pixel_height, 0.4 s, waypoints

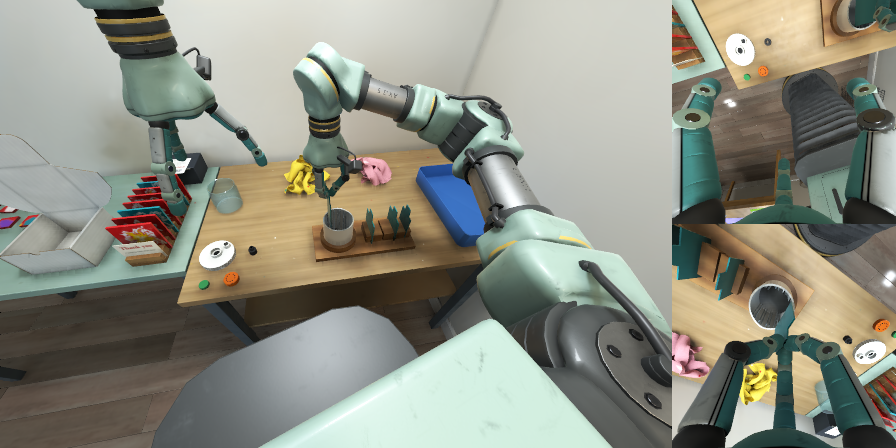R -19 350 421, 1 100 0, -99 1 -16, 0, tips 0 -8 146, 5 4 145, -5 4 146. L -200 204 297, 0 100 0, 91 0 40, 142, tips 0 82 147, 71 -41 147, -71 -41 147. Camera 554, 0 74 67, 100 0 0

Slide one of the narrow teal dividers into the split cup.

R327199176500500500532t500526482i472482475m528482473 L207169350500500500500
